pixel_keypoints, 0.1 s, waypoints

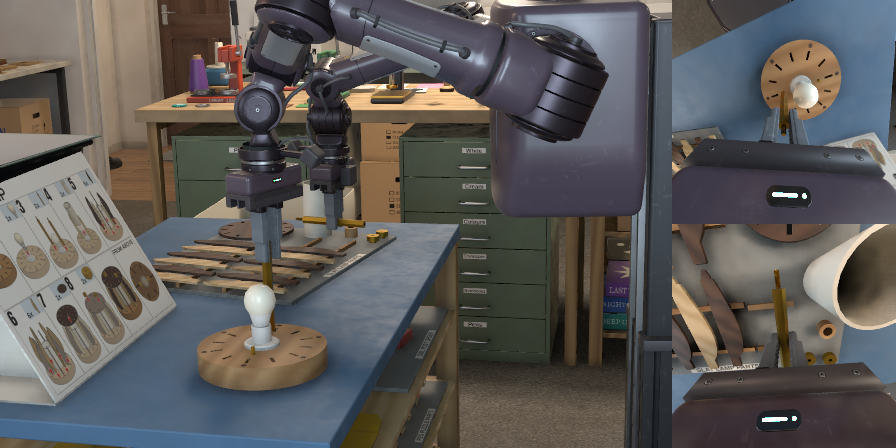R -3 -4 2202, 4 97 24, 43 -23 87, 14. L -97 39 1597, 4 97 24, -63 20 -75, 13. Base. Camera 574, -4 -97 -24

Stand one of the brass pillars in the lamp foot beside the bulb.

R495406500496498502499494497 L426421499427545504436541498 B500501500
